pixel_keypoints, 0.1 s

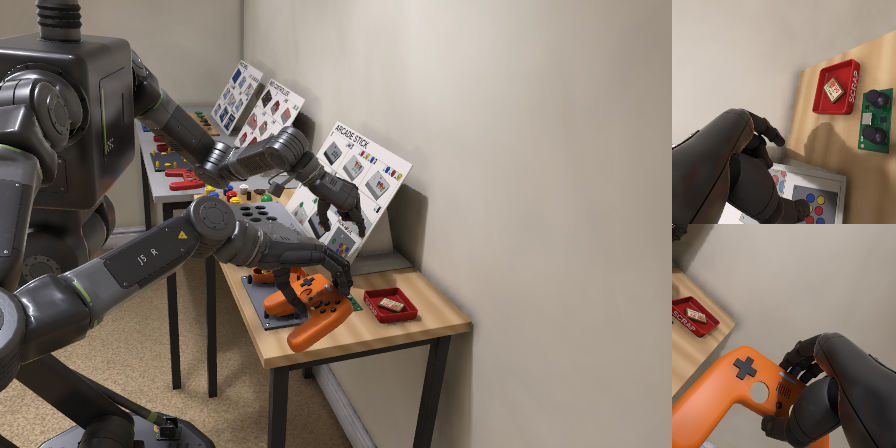R -26 113 865, 38 84 40, 85 -48 22, 52, tips 15 14 124, 21 81 126, 4 81 126, -12 82 122, -28 77 109. L 18 12 1206, 16 73 66, -92 -14 37, 45, tips 15 -6 125, 15 -88 126, 7 -44 75, -10 -40 66, -21 -39 59. Base. Camera 612, 7 -92 -39

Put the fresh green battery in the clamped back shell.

R452511500467618502498590498t501533492i500480497m500491498r500495499l500500500 L484420530481481524504485529t500499500i500500500m500500500r500500500l500500500 B500500500
